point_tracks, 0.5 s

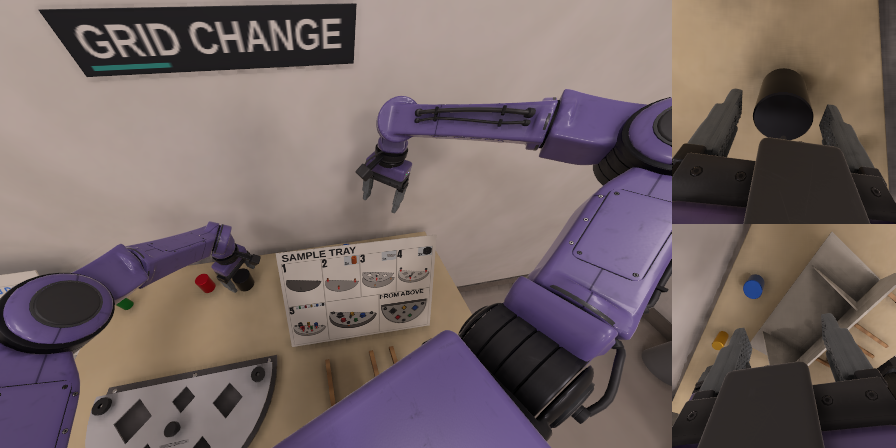R 119 -63 598, 0 66 75, 81 44 -38, 74. L -314 174 750, 0 66 75, 39 -69 61, 82. Base. Camera 732, 0 -66 -75
0: (388.2, 159.7, 0.508)
1: (364.7, 192.4, 0.616)
2: (396.5, 206.5, 0.580)
10: (227.5, 255.6, 0.659)
11: (250.0, 263.2, 0.781)
12: (230.2, 288.9, 0.719)
base: (0.000, 0.000, 0.000)

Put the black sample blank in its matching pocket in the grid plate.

10: (227.4, 256.0, 0.660)
11: (246.5, 267.9, 0.770)
12: (234.0, 284.1, 0.731)
